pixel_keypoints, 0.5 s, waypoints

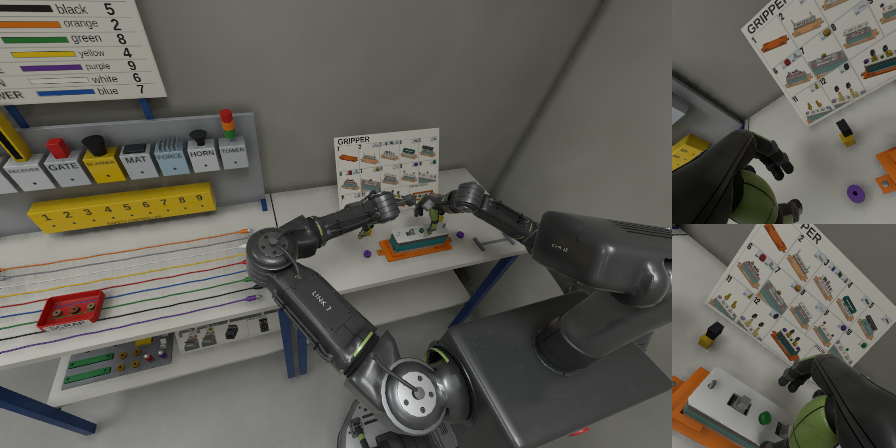R 292 -8 989, -6 68 73, -26 -72 65, 66, tips 15 6 125, 24 87 126, 6 88 125, -10 41 66, -21 39 59. L 64 19 917, -8 68 73, 44 68 -59, 29, tips 15 -25 125, 23 -69 126, 6 -69 125, -10 -40 66, -21 -39 60. Base. Camera 815, 7 -69 -72

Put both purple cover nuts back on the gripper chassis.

R602453504596505508586483497t500512500i500490500m500488500r500500500l500500500 L529466508529518504519498510t500501500i500501500m500500501r500500499l499499498 B501500500
